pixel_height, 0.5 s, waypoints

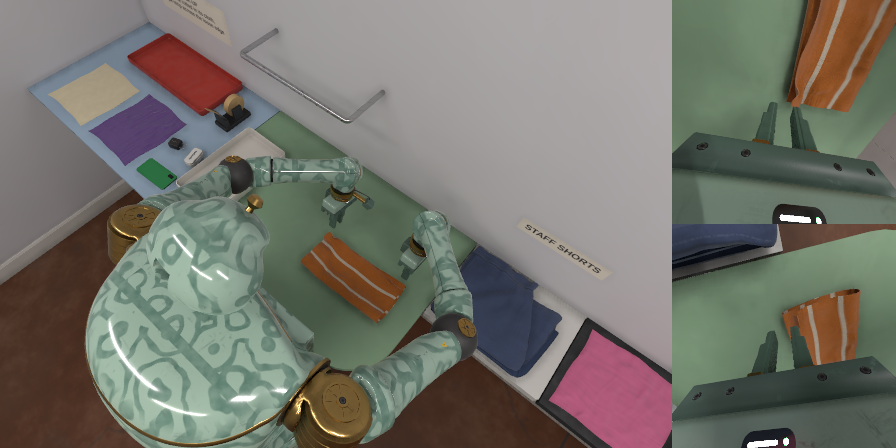R 201 1057 462, -14 98 -16, -65 -22 -73, 20. L -5 1055 632, -13 98 -16, -64 -21 -74, 20. Base. Camera 1129, 0 86 51, 100 1 0

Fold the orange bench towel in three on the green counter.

R393290054515500486480 L321237056516500487480 B500500500
